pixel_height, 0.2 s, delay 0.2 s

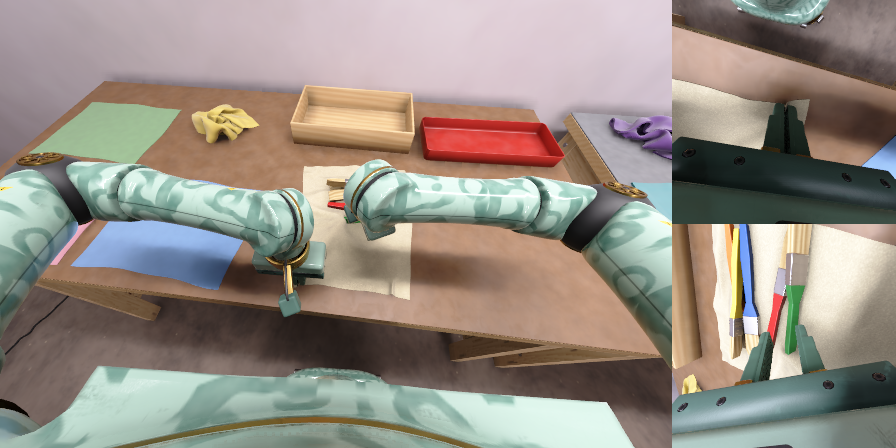R 64 422 301, 4 86 50, 34 46 -82, 28. L -74 461 167, 0 100 1, -100 0 8, 3. Base. Camera 481, 0 84 54, 100 0 0

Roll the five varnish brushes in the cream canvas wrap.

R365210057486506504497 L298277019500500500501 B500500500
